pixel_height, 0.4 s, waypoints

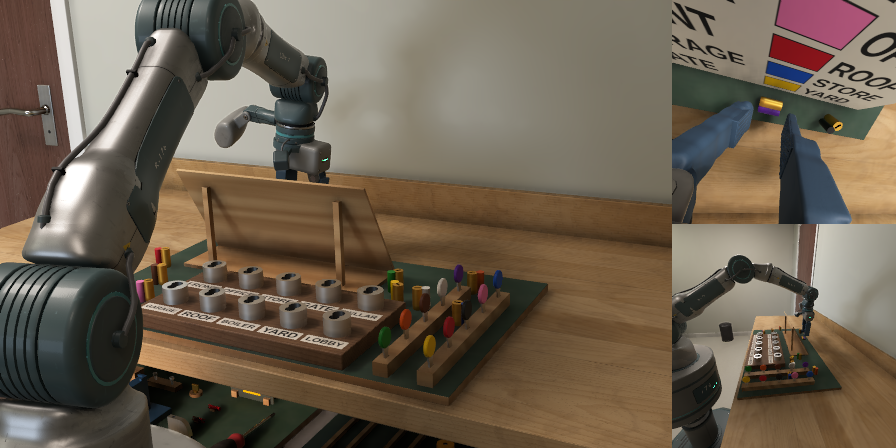R -98 435 1407, -12 99 7, -85 -14 51, 39. Camera 498, -1 30 95, 100 5 0

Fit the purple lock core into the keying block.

R291242026502501500500
